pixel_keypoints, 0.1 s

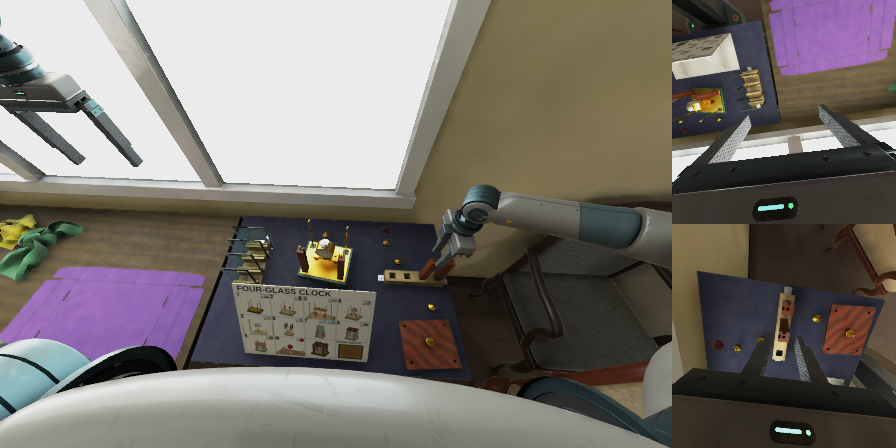R 333 105 729, 0 58 81, -6 81 -58, 42. L -521 -147 510, 0 58 81, -100 -5 4, 128. Base. Camera 1635, 0 -58 -81

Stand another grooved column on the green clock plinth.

R612524534 L216322501 B500500500
